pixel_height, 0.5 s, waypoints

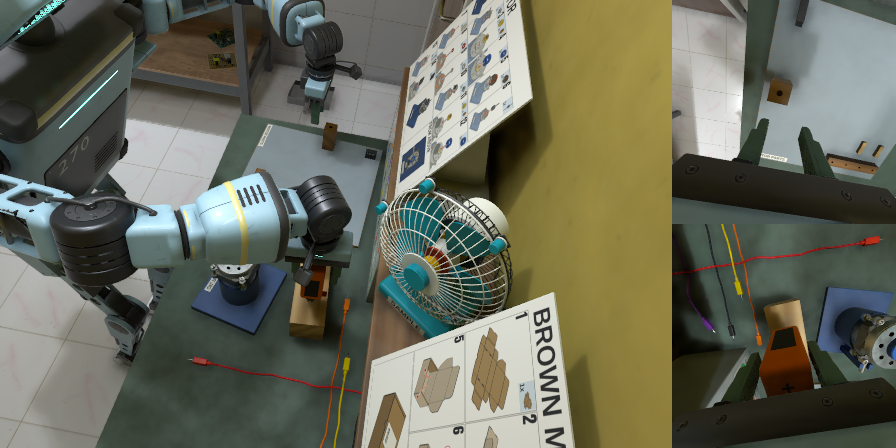R 32 764 437, 0 100 -1, -100 0 7, 60. L 26 811 942, 0 100 0, -22 0 -98, 40. Base. Camera 943, 7 81 59, 100 -9 0

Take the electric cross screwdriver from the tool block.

R315274178500500500469 L317112131
